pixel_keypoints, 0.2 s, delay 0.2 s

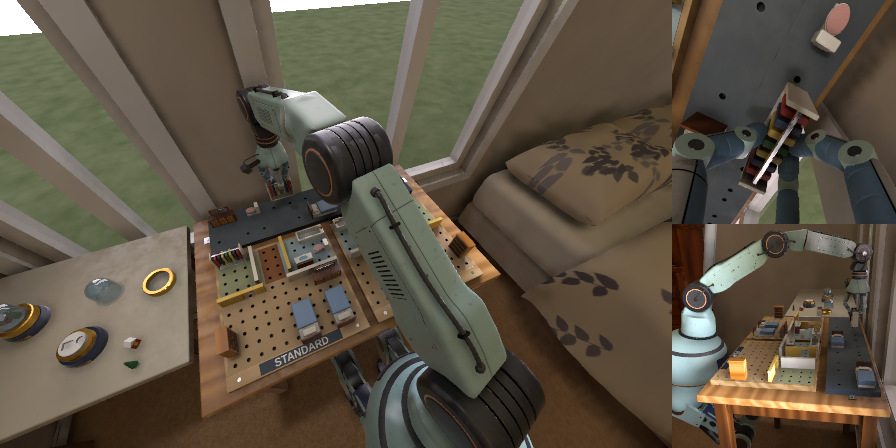R -186 -134 732, 0 60 80, -38 -74 56, 14, tips 0 -24 147, 7 8 142, -6 8 143. Base. Camera 602, 0 -60 -80

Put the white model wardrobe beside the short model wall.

R466361426472419440470413430t500522489i496486495m504483494
